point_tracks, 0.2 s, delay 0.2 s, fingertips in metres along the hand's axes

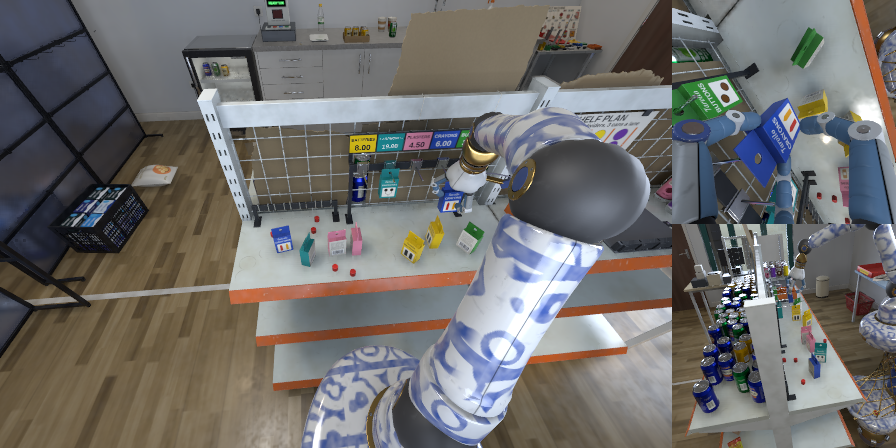R 330 -73 752, 11 42 90, -79 59 -18, 51, tips 0 -37 139, 24 14 137, -31 18 140. Base. Camera 682, 0 -68 -73
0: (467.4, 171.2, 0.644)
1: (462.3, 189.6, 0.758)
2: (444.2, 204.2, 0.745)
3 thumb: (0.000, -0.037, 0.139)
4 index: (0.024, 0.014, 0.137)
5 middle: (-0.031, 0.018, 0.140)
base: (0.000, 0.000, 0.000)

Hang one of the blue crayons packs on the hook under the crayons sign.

0: (467.4, 170.8, 0.656)
1: (457.8, 188.2, 0.773)
2: (443.8, 199.4, 0.763)
3 thumb: (0.000, -0.031, 0.138)
5 middle: (-0.026, 0.010, 0.138)
